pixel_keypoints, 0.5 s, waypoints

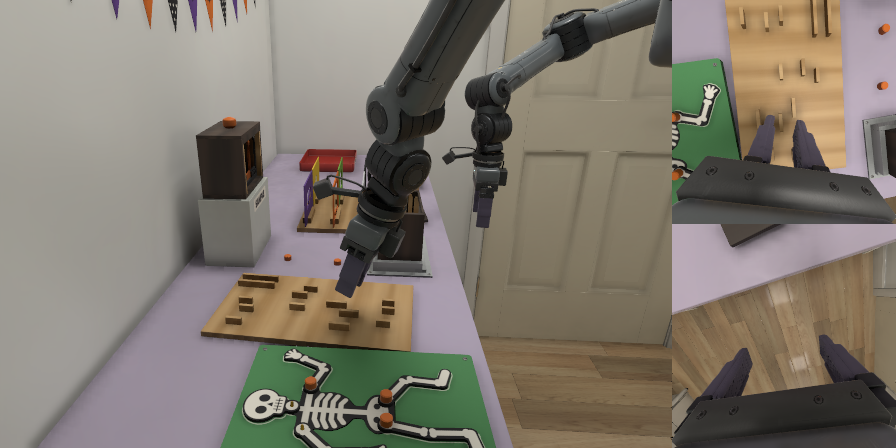R 347 -23 1170, 0 93 37, 19 -36 91, 94. L 23 90 762, -30 83 48, 41 -34 85, 28. Base. Camera 441, -1 -93 -37

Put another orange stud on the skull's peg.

R649412500 L514450664513523658491531688 B500500500
